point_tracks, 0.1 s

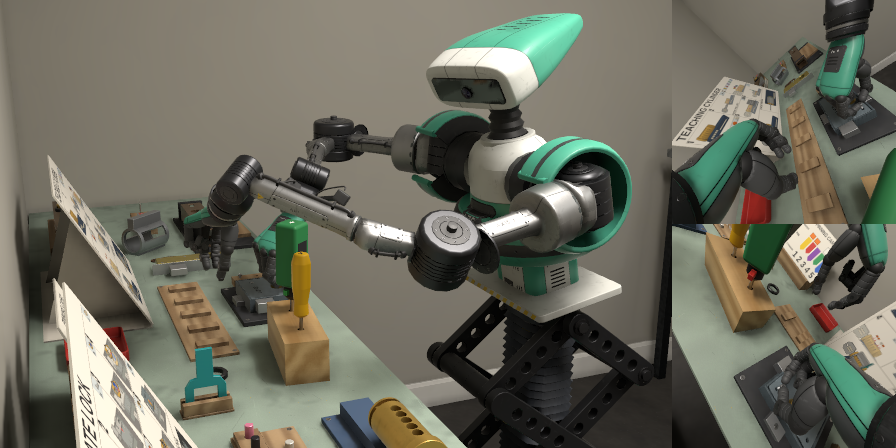R -100 119 1580, 6 95 31, -68 26 -68, 0, tips 17 35 106, 19 54 108, 6 43 69, -10 41 61, -21 40 55. L -208 74 1426, -11 93 35, 48 36 -80, 29, tips 15 -24 125, 23 -68 125, 6 -69 125, -10 -40 66, -21 -39 60. Base. Camera 577, -1 -97 -26
0: (278.0, 225.7, 1.543)
1: (286.7, 283.3, 1.587)
2: (279.1, 286.6, 1.573)
3: (0.017, 0.035, 0.106)
4: (0.019, 0.054, 0.108)
5: (0.006, 0.043, 0.069)
6: (-0.010, 0.041, 0.061)
7: (-0.021, 0.040, 0.055)
10: (219.6, 200.8, 1.384)
11: (220.4, 271.6, 1.406)
12: (210.0, 260.3, 1.446)
13: (0.015, -0.024, 0.125)
14: (0.023, -0.068, 0.125)
15: (0.006, -0.069, 0.125)
16: (-0.010, -0.040, 0.066)
17: (-0.021, -0.039, 0.060)
base: (0.000, 0.000, 0.000)

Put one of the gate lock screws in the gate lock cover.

0: (277.8, 225.7, 1.544)
1: (287.2, 283.4, 1.587)
2: (278.9, 286.5, 1.575)
3: (0.017, 0.038, 0.105)
4: (0.019, 0.052, 0.106)
6: (-0.010, 0.041, 0.062)
10: (219.7, 200.9, 1.384)
11: (220.5, 271.7, 1.406)
12: (210.1, 260.3, 1.446)
15: (0.006, -0.070, 0.125)
